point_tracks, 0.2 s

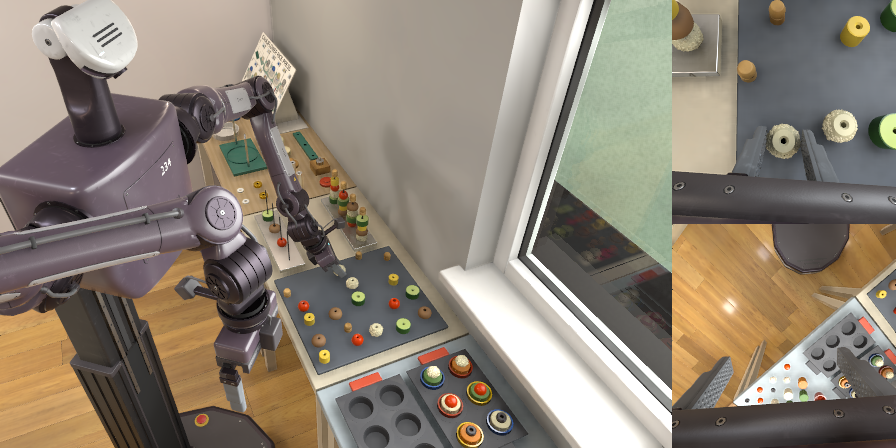R -121 215 809, 0 76 65, 27 -62 73, 110. L 10 130 1596, 48 57 67, 28 62 -73, 36. Base. Camera 1166, 0 -76 -65
0: (244.8, 315.1, 0.731)
1: (235.8, 405.6, 0.761)
2: (269.1, 333.9, 0.857)
10: (318.0, 244.9, 1.516)
11: (341.0, 273.7, 1.576)
12: (335.6, 260.8, 1.616)
base: (0.000, 0.000, 0.000)

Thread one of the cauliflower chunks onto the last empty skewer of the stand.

0: (244.5, 315.0, 0.731)
1: (235.6, 405.5, 0.761)
2: (268.9, 333.8, 0.857)
10: (317.6, 245.1, 1.516)
11: (340.8, 273.0, 1.578)
12: (335.8, 261.2, 1.615)
